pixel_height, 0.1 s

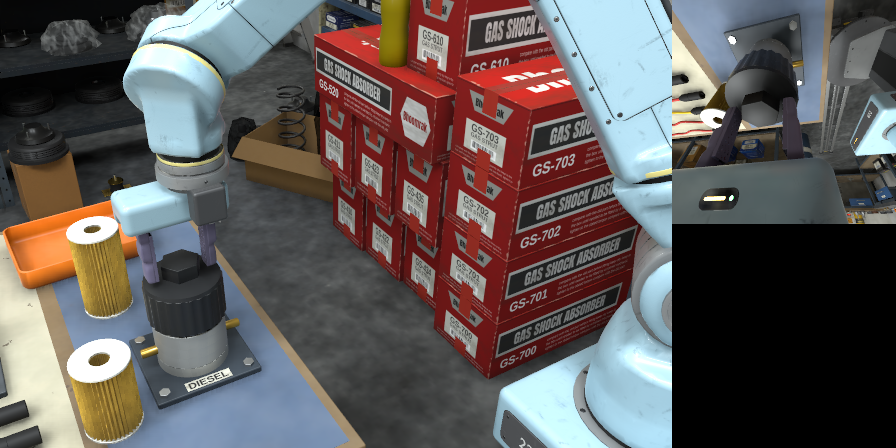R -139 391 582, 0 100 0, 86 0 52, 50. Base. Camera 524, 0 52 85, 100 0 0

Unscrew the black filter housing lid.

R203259133500552500500 B500500500
